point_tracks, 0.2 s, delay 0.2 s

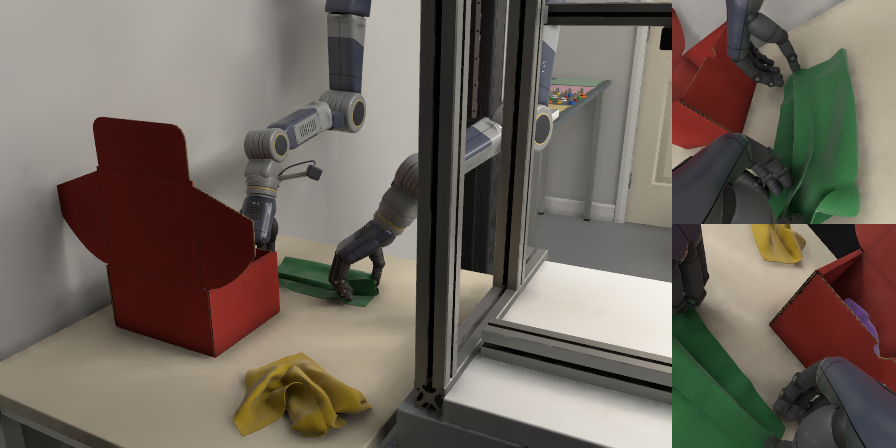R -135 85 1309, 7 87 49, -26 49 -83, 21, tips 15 29 124, 21 65 125, 4 65 125, -13 66 122, -27 68 110. L 44 119 1237, 7 94 34, 100 -6 -2, 25, tips 15 -27 124, 21 -66 125, 4 -68 125, -13 -67 122, -27 -70 110. Base. Camera 549, -3 -94 -34
0: (257.7, 212.6, 1.250)
1: (269.0, 261.5, 1.326)
2: (261.5, 273.1, 1.292)
3: (0.015, 0.029, 0.124)
4: (0.021, 0.065, 0.125)
5: (0.004, 0.065, 0.125)
6: (-0.013, 0.066, 0.122)
7: (-0.027, 0.068, 0.110)
10: (355.3, 226.6, 1.196)
11: (371.3, 287.3, 1.237)
12: (346.6, 288.8, 1.238)
13: (0.015, -0.027, 0.124)
14: (0.021, -0.066, 0.125)
15: (0.004, -0.068, 0.125)
16: (-0.013, -0.067, 0.122)
17: (-0.027, -0.070, 0.110)
base: (0.000, 0.000, 0.000)

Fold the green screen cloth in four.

0: (256.5, 212.3, 1.245)
1: (268.5, 260.7, 1.324)
2: (258.8, 275.2, 1.279)
3: (0.015, 0.023, 0.124)
4: (0.021, 0.071, 0.125)
5: (0.004, 0.071, 0.125)
6: (-0.013, 0.072, 0.122)
7: (-0.027, 0.074, 0.110)
10: (360.3, 228.3, 1.198)
11: (383.0, 288.4, 1.238)
12: (344.3, 290.7, 1.240)
13: (0.015, -0.015, 0.124)
14: (0.021, -0.088, 0.125)
15: (0.004, -0.079, 0.125)
16: (-0.013, -0.079, 0.122)
17: (-0.027, -0.081, 0.110)
